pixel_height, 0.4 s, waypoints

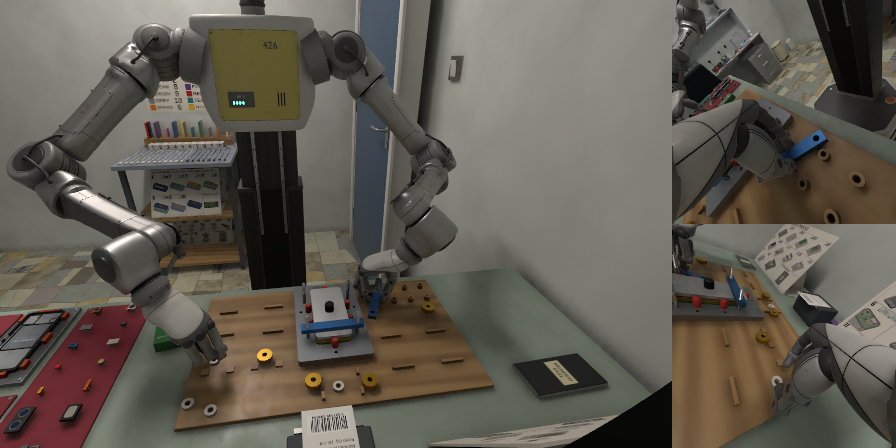R -237 505 459, 16 98 12, 80 -6 -60, 16, tips 16 28 123, 18 73 124, 7 47 80, -11 44 71. L 98 517 645, -2 100 0, 97 2 -24, 15, tips 15 -31 135, 26 -63 136, 6 -63 136, -11 -44 64. Base. Camera 544, 0 45 89, 100 -1 0

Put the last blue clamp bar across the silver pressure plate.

R210351036500500500501t500500500i500499499m500500500r500500500 L373291038500500501485t502482495i499506498m500507497r500499497 B500500500
